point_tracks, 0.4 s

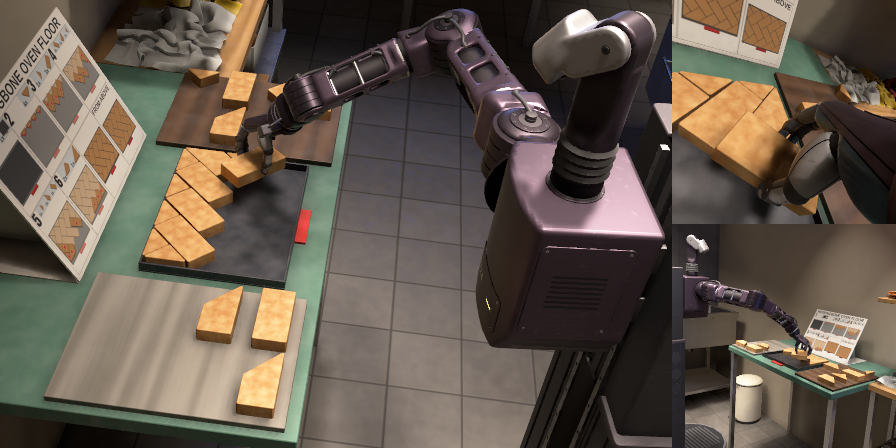R -150 -117 1652, -16 79 59, -65 -53 54, 49, tips 13 9 105, 20 71 105, 5 71 106, -8 35 47, -18 35 43. Base. Camera 1876, 8 -75 -65
0: (260.6, 102.0, 1.581)
1: (264.7, 168.5, 1.633)
2: (242.0, 149.8, 1.671)
3: (0.013, 0.009, 0.105)
4: (0.020, 0.071, 0.105)
5: (0.005, 0.071, 0.106)
6: (-0.008, 0.035, 0.047)
7: (-0.018, 0.035, 0.043)
base: (0.000, 0.000, 0.000)

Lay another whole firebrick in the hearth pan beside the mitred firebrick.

0: (262.2, 100.5, 1.594)
1: (262.7, 164.4, 1.650)
2: (245.9, 149.4, 1.680)
3: (0.014, 0.031, 0.101)
4: (0.019, 0.060, 0.105)
5: (0.005, 0.058, 0.103)
7: (-0.018, 0.034, 0.044)
